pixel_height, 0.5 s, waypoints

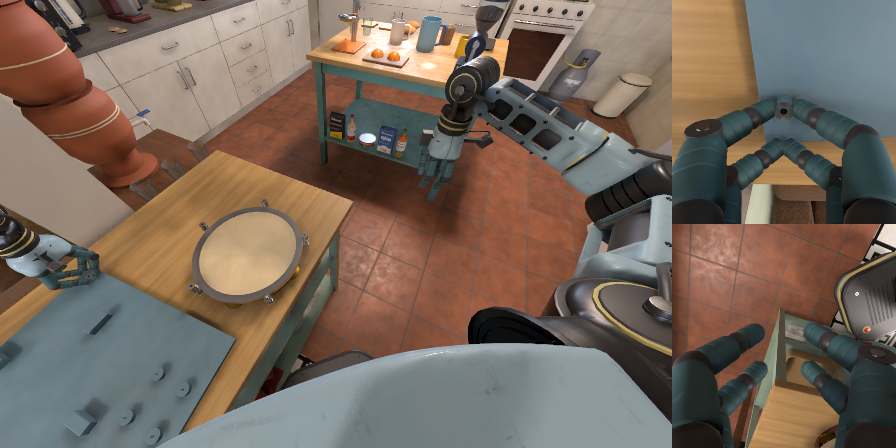R 239 398 430, 0 100 0, -15 0 -99, 30, tips 19 -23 130, 19 23 131, -19 23 131, -19 -23 131. L -621 522 221, 0 100 0, -44 0 -90, 9, tips 19 12 130, 19 -13 130, -19 -5 128, -19 5 128. Base. Head -18 54. Camera 547, 0 82 58, 100 0 0

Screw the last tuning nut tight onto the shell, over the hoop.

R423179146501500500501t500500500i500500500m500500500r500500500 L075264075500511500491t499487495i500521489m500515491r500486491 B500500500 E501499
